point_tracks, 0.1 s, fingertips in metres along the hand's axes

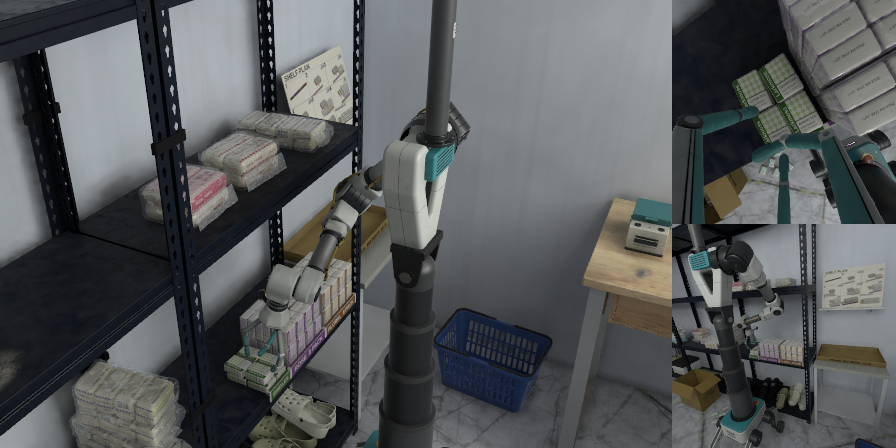R -206 380 2102, -22 78 58, 97 16 15, 77, tips 0 -47 200, -31 -18 157, -45 26 200. Base. Camera 2117, 0 -87 -49
0: (270.8, 325.3, 2.033)
1: (247.0, 352.2, 2.095)
2: (280.1, 356.8, 2.110)
3 thumb: (0.000, -0.047, 0.200)
4 index: (-0.031, -0.018, 0.157)
5 middle: (-0.045, 0.026, 0.200)
base: (0.000, 0.000, 0.000)

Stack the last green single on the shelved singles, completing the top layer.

0: (270.8, 324.7, 2.032)
1: (247.0, 351.6, 2.094)
2: (280.2, 356.2, 2.109)
3 thumb: (0.000, -0.047, 0.199)
4 index: (-0.031, -0.017, 0.157)
5 middle: (-0.045, 0.026, 0.199)
